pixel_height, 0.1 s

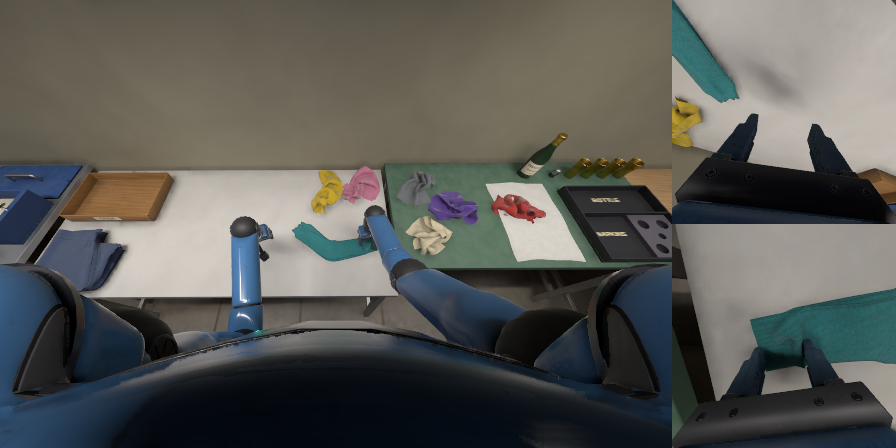R 143 931 446, -1 100 0, -97 -1 -25, 53. L -294 788 388, -12 94 32, -94 0 -34, 70. Base. Head 0 60. Camera 950, 0 87 50, 100 0 0

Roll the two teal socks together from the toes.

R366240017499500502500 L260237162 B500500500
